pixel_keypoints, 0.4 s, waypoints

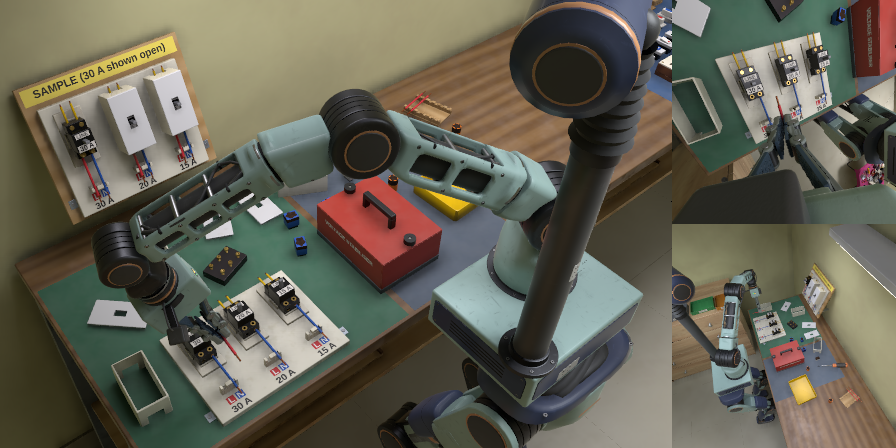R -195 175 1195, 32 48 82, 75 -66 9, 3. Base. Camera 1920, 1 -70 -71

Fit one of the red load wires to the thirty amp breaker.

R339674523372714522380703522 B500500500
